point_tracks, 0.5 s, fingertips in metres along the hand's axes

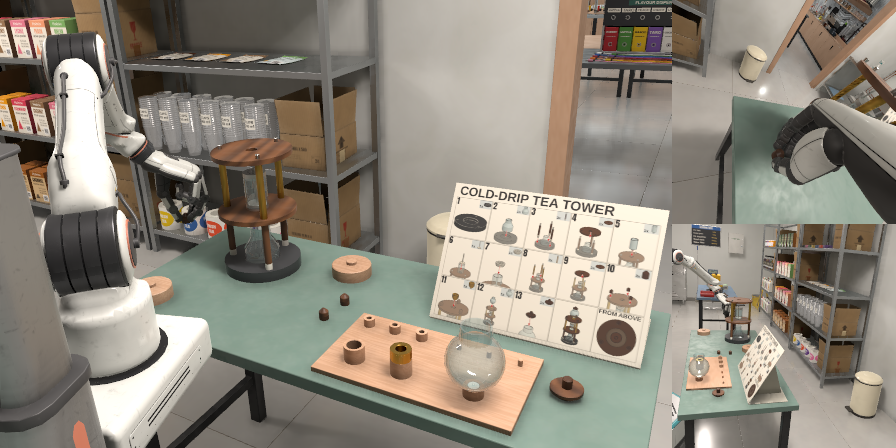R -398 -26 1623, 5 92 39, 91 -20 36, 11, tips 22 50 176, 34 83 178, 9 80 178, -14 60 80, -31 59 72. Camera 731, -5 -92 -39
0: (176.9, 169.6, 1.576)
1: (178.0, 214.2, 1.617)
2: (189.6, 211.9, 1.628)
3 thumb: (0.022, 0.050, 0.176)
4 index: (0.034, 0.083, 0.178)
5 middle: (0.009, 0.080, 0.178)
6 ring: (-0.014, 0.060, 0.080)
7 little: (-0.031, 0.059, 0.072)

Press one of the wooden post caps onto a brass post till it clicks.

0: (176.8, 120.9, 1.554)
1: (180.0, 167.1, 1.597)
2: (187.7, 165.7, 1.604)
3 thumb: (0.024, 0.067, 0.171)
4 index: (0.032, 0.072, 0.174)
5 middle: (0.009, 0.073, 0.174)
6 ring: (-0.015, 0.061, 0.079)
7 little: (-0.030, 0.059, 0.072)
